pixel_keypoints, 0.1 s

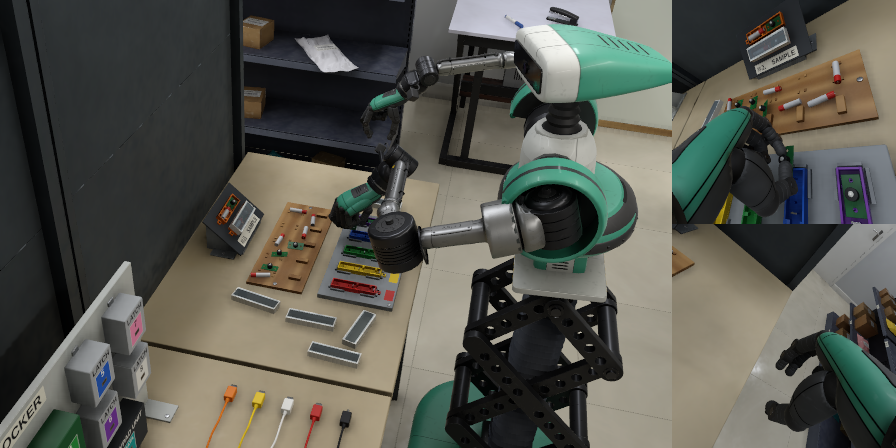R 121 -248 2087, -5 82 57, -97 -18 16, 40, tips 15 20 125, 24 75 126, 7 75 125, -10 41 66, -21 39 60. L 30 10 1848, -8 80 60, 97 -7 22, 1, tips 18 -35 106, 18 -57 108, 7 -44 64, -10 -42 58, -22 -42 52. Base. Camera 1946, 6 -82 -57

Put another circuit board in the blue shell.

R547305500553367500532362500t500500500i500500500m500499501r500500500l500500500 L527446502524508500519508501t501496499i501504498m500500501r500501501l500500500 B500500500
